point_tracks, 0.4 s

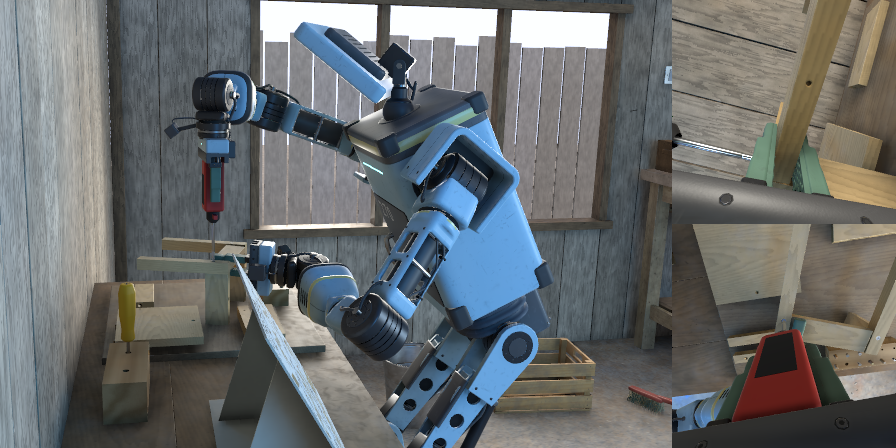R -259 -63 1731, -3 98 21, -30 -21 93, 42. L -258 86 1790, -99 -10 8, -8 97 23, 15. Base. Camera 1405, 2 -98 -21
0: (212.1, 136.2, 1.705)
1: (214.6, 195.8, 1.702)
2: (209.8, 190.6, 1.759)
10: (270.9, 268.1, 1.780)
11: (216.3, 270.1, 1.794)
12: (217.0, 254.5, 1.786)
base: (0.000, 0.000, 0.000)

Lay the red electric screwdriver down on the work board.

0: (209.5, 145.0, 1.708)
1: (212.1, 204.0, 1.710)
2: (208.5, 199.6, 1.757)
10: (270.6, 276.1, 1.784)
11: (216.3, 278.0, 1.798)
12: (216.4, 266.2, 1.791)
